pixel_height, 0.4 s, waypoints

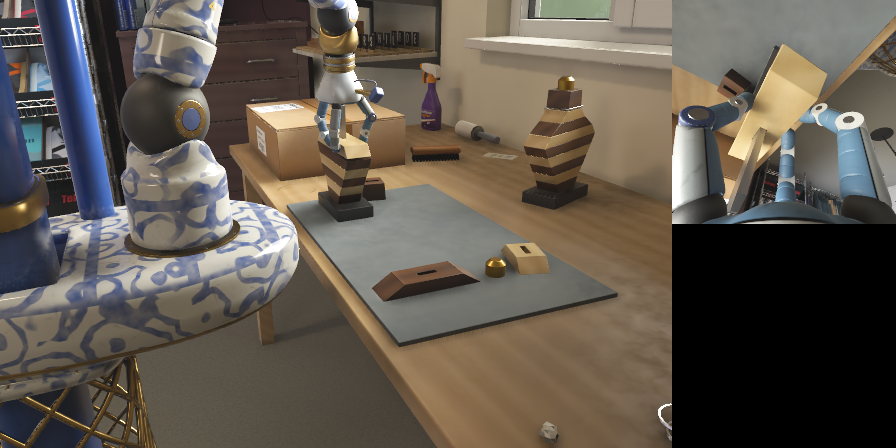R 0 264 1147, -1 99 15, -95 4 -31, 45, tips 0 -44 146, 16 17 143, -17 16 143. Base. Camera 431, -2 36 93, 100 4 0

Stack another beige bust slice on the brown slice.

R340144163500500500501t500499500i501500500m499500500 B500500500
